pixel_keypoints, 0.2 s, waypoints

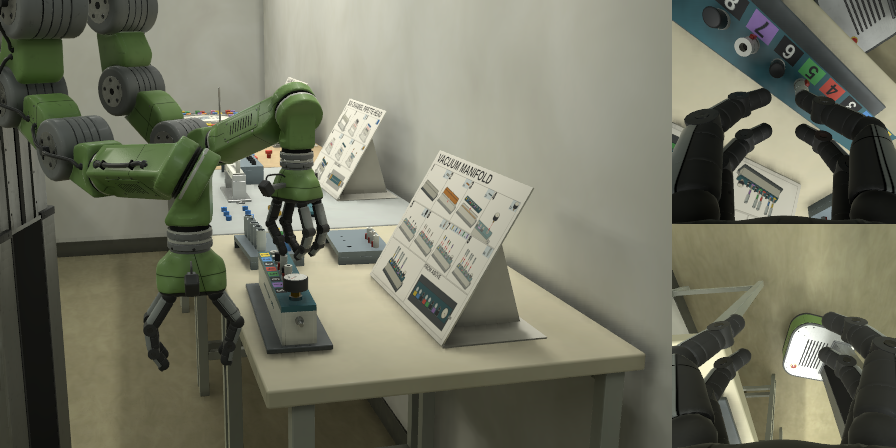R -194 177 1177, 0 97 23, -98 4 -20, 68, tips 18 -42 146, 18 42 146, -18 42 146, -18 -42 147. L -70 45 1554, -1 97 23, -75 -15 64, 20, tips 18 17 144, 18 -19 147, -18 -19 147, -18 20 147. Base. Camera 1384, 0 -97 -23

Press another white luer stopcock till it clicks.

R356566500392688500325695499t500500500i500501500m500500500r500499500 L459453503451546505469552503t500503502i500499500m500500500r500500500 B499500500
